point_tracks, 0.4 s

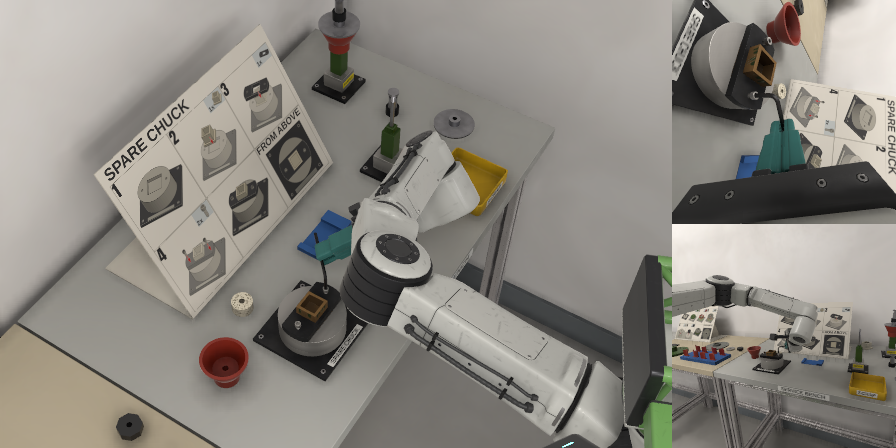R -17 46 1542, -86 41 31, -50 -50 -71, 4. Base. Camera 1320, 0 -64 -77
0: (389.8, 220.5, 1.505)
1: (328.2, 255.2, 1.550)
2: (320.5, 247.9, 1.533)
base: (0.000, 0.000, 0.000)

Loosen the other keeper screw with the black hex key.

0: (376.6, 208.6, 1.521)
1: (319.8, 255.0, 1.549)
2: (313.8, 250.4, 1.533)
